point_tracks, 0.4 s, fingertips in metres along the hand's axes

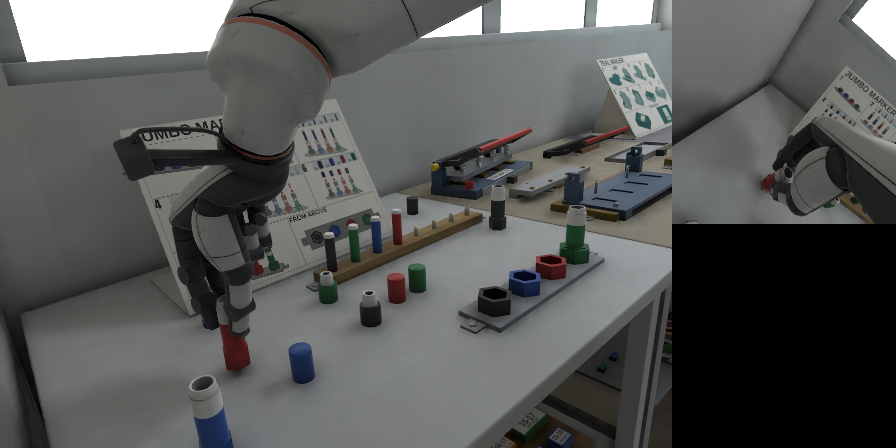R -118 99 506, 10 94 33, -64 -19 74, 14, tips 21 47 176, 34 83 178, 8 82 178, -14 58 81, -31 59 73. Base. Camera 1167, -10 -94 -32
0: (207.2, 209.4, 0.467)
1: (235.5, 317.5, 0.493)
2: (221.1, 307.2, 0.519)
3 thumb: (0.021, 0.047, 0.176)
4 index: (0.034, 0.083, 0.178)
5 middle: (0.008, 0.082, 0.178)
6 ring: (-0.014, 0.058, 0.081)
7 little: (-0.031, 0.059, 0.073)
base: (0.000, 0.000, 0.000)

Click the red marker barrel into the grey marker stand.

0: (246.2, 149.7, 0.467)
1: (268.8, 259.4, 0.499)
2: (258.7, 255.2, 0.513)
3 thumb: (0.024, 0.074, 0.167)
4 index: (0.032, 0.071, 0.174)
5 middle: (0.008, 0.067, 0.172)
6 ring: (-0.014, 0.060, 0.079)
7 little: (-0.031, 0.060, 0.073)
